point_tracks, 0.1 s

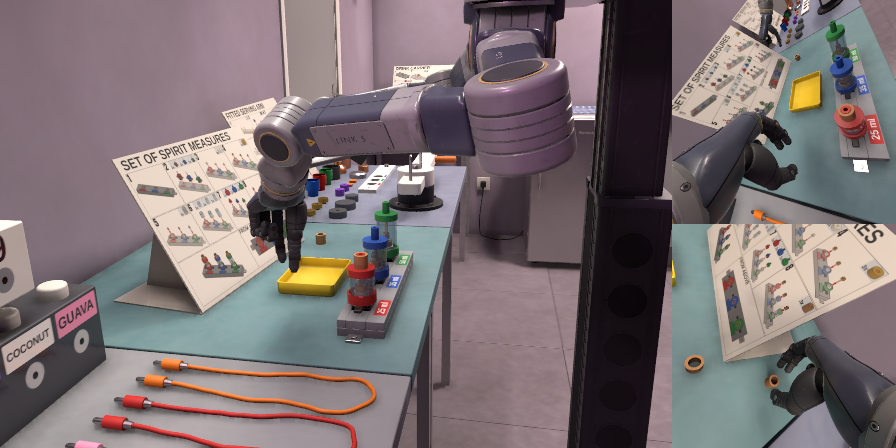R -115 -48 1507, 4 96 29, -90 16 -40, 33, tips 15 23 124, 24 71 126, 6 71 125, -10 40 66, -21 39 59. L -68 51 944, 4 96 29, 28 27 -92, 30, tips 15 -24 124, 24 -69 126, 6 -70 125, -10 -40 66, -21 -39 60. Base. Camera 447, -4 -96 -28
0: (283.9, 153.7, 1.473)
1: (297.5, 201.5, 1.517)
2: (276.7, 204.7, 1.496)
3: (0.015, 0.023, 0.124)
4: (0.024, 0.071, 0.126)
5: (0.006, 0.071, 0.125)
6: (-0.010, 0.040, 0.066)
7: (-0.021, 0.039, 0.059)
10: (284.8, 178.8, 0.909)
11: (293.1, 262.1, 0.921)
12: (286.1, 251.4, 0.967)
13: (0.015, -0.024, 0.124)
14: (0.024, -0.069, 0.126)
15: (0.006, -0.070, 0.125)
16: (-0.010, -0.040, 0.066)
17: (-0.021, -0.039, 0.060)
base: (0.000, 0.000, 0.000)

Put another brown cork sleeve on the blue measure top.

0: (280.0, 160.3, 1.480)
1: (293.3, 207.7, 1.525)
2: (272.6, 210.9, 1.503)
3: (0.014, 0.022, 0.124)
5: (0.006, 0.072, 0.125)
7: (-0.021, 0.039, 0.060)
10: (285.5, 178.5, 0.909)
11: (293.6, 261.9, 0.921)
12: (286.6, 251.1, 0.967)
14: (0.024, -0.070, 0.126)
16: (-0.010, -0.040, 0.065)
